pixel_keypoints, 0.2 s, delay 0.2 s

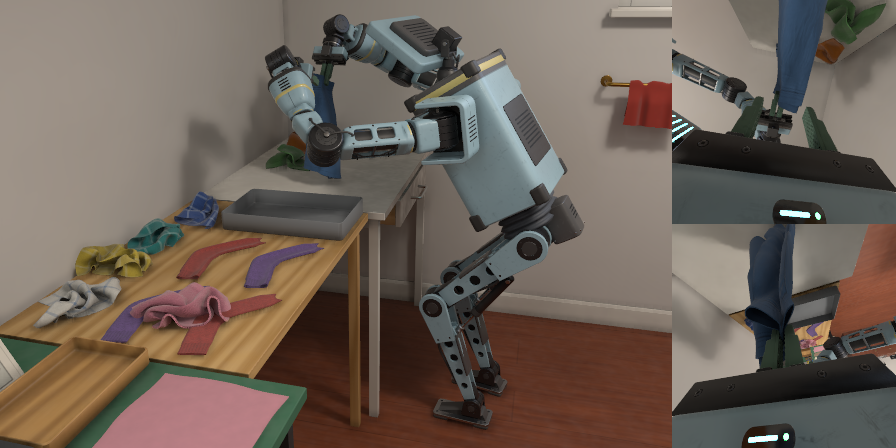R -40 -488 2280, -19 96 -20, 93 12 -35, 5. L -95 -457 2138, 32 9 94, -94 -12 33, 56. Base. Camera 1489, -2 -93 -36

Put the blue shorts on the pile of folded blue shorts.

R498233505491283513495284515 L456278493457294494482295493 B500500500
